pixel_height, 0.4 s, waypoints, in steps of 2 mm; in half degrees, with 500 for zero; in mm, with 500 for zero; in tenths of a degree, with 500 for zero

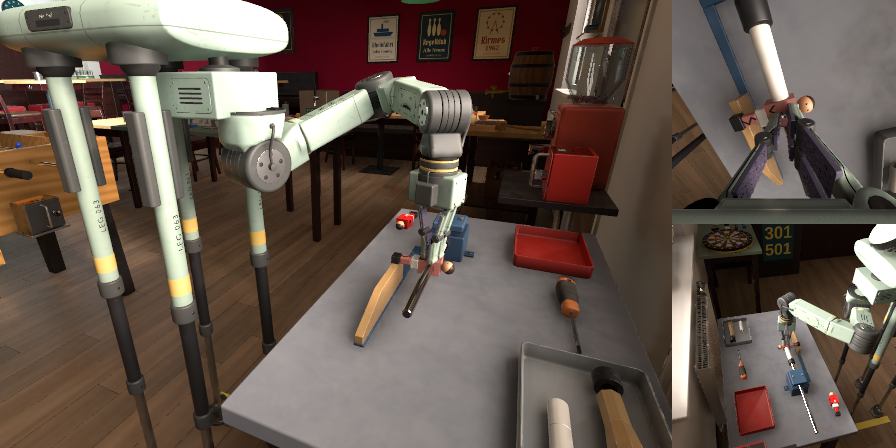R 173 300 631, 0 100 0, 75 0 -66, 7. Base. Camera 1177, 0 36 93, 100 1 0

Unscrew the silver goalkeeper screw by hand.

R431250438500462500498 B500500500
